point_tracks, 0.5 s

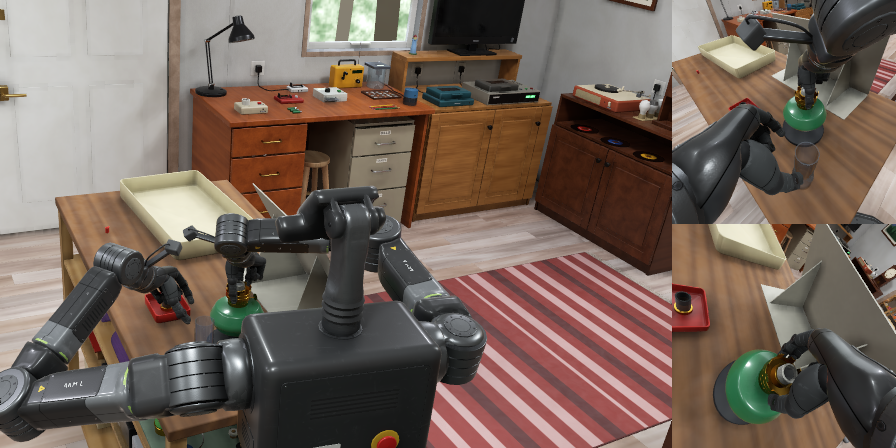R -226 155 1738, -10 90 42, 24 -39 89, 50, tips 13 14 124, 25 79 125, 6 80 125, -10 43 56, -22 42 51. L -313 177 1581, 45 79 41, 6 43 -90, 39, tips 16 -10 124, 15 -83 125, 6 -43 74, -10 -40 66, -22 -39 60. Base. Camera 1049, 10 -90 -42
0: (239.9, 243.8, 1.688)
1: (232.0, 297.1, 1.707)
2: (242.7, 283.0, 1.769)
3: (0.013, 0.014, 0.124)
4: (0.025, 0.079, 0.125)
5: (0.006, 0.080, 0.125)
6: (-0.010, 0.043, 0.056)
7: (-0.022, 0.042, 0.051)
10: (155.3, 263.3, 1.531)
11: (185.0, 314.6, 1.554)
12: (188.2, 299.7, 1.607)
13: (0.016, -0.010, 0.124)
14: (0.015, -0.083, 0.125)
15: (0.006, -0.043, 0.074)
16: (-0.010, -0.040, 0.066)
17: (-0.022, -0.039, 0.060)
base: (0.000, 0.000, 0.000)

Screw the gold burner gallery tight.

0: (240.1, 243.5, 1.687)
1: (231.3, 297.7, 1.702)
2: (243.6, 281.9, 1.772)
3: (0.013, 0.009, 0.124)
4: (0.025, 0.084, 0.125)
5: (0.006, 0.085, 0.126)
10: (168.2, 280.7, 1.550)
11: (197.3, 331.1, 1.574)
12: (200.1, 315.9, 1.626)
14: (0.015, -0.082, 0.125)
16: (-0.010, -0.040, 0.065)
17: (-0.021, -0.039, 0.060)
